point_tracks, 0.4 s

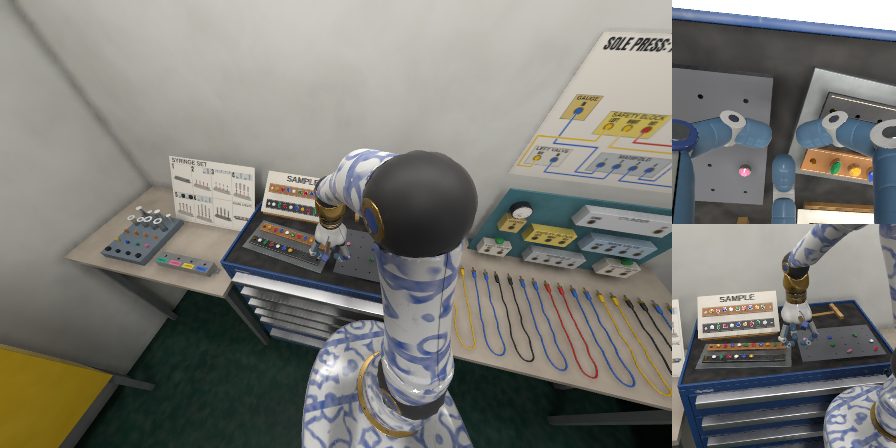R -14 94 701, -1 67 74, -79 -46 41, 21, tips 0 -19 133, 16 9 132, -16 9 132. Base. Camera 1605, 0 -67 -74
0: (330.0, 228.1, 0.612)
1: (335.6, 256.6, 0.692)
2: (325.3, 249.8, 0.709)
3: (0.000, -0.019, 0.133)
4: (0.016, 0.009, 0.132)
5: (-0.016, 0.009, 0.132)
base: (0.000, 0.000, 0.000)

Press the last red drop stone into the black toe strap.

0: (373.3, 237.2, 0.590)
1: (371.6, 267.5, 0.666)
2: (365.3, 256.6, 0.692)
5: (-0.016, 0.010, 0.132)
